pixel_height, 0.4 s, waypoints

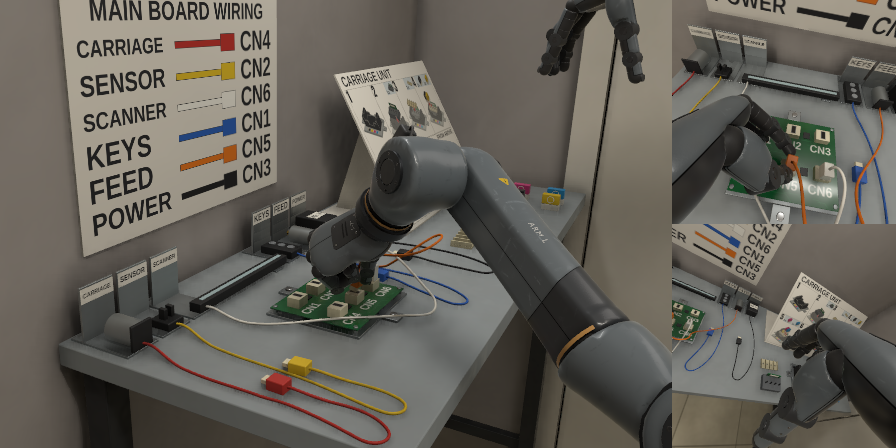R 326 68 876, 0 100 0, -65 0 76, 96, tips 17 -13 122, 29 106 124, 6 107 125, -18 107 121. L 28 325 800, 23 76 60, 96 -26 -4, 1, tips 9 -32 123, 24 -54 124, 6 -45 63, -14 -43 56. Base. Camera 378, 1 31 95, 100 -3 0

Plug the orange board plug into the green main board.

R590067311 L348265065500500500499t511473491i498522489m500500500r500501500 B500500500
